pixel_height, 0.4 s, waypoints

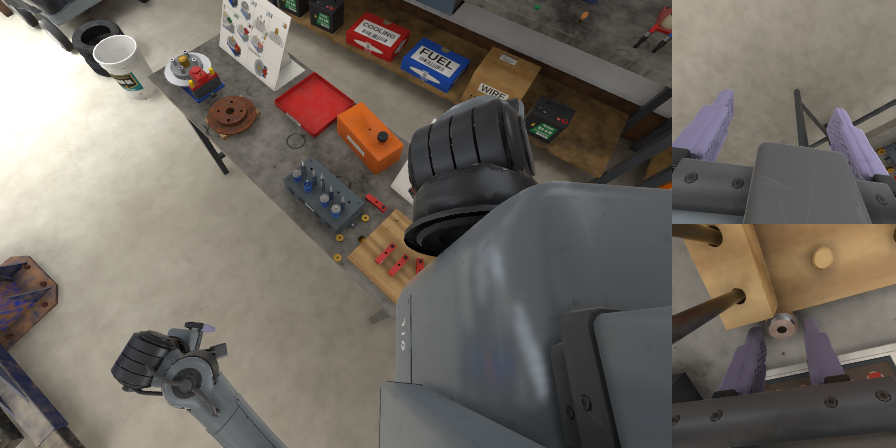R 425 997 307, -6 99 -10, -63 4 78, 38. L -301 718 -23, 0 100 0, 9 0 100, 94. Base. Head -85 68. Camera 1020, 0 93 38, 100 0 0

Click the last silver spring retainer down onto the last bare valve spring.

R455248023500500500462 B500500500
